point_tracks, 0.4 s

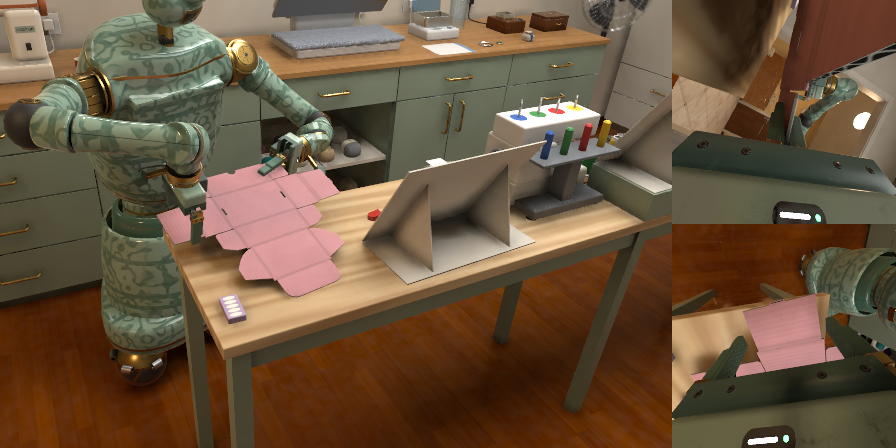R -322 -11 1253, -19 67 72, -55 -68 49, 110. L -176 -123 1437, -56 50 -67, 22 -69 -69, 2. Base. Camera 1515, 5 -85 -52
0: (182.8, 176.8, 1.167)
1: (195.8, 239.3, 1.221)
2: (169.9, 197.7, 1.285)
10: (292.4, 151.7, 1.517)
11: (263.0, 168.8, 1.430)
12: (261.8, 175.7, 1.445)
base: (0.000, 0.000, 0.000)

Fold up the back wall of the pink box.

0: (169.7, 194.8, 1.140)
1: (200.7, 247.7, 1.216)
2: (184.8, 197.8, 1.276)
10: (292.3, 151.7, 1.517)
11: (262.9, 169.1, 1.430)
12: (261.8, 175.3, 1.444)
